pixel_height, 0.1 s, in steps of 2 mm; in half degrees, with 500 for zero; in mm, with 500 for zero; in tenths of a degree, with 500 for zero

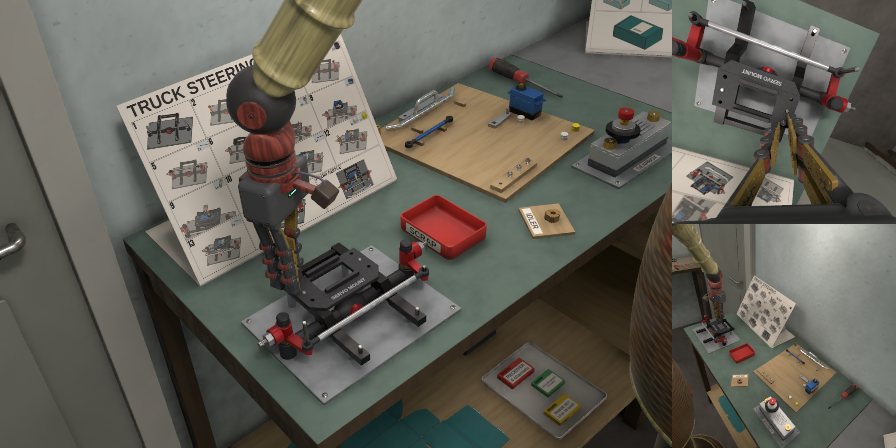R -114 664 752, 1 100 0, -50 0 -87, 13. Base. Camera 1621, -4 61 79, 100 7 0

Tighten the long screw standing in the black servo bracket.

R288274479500502500494 B500500500
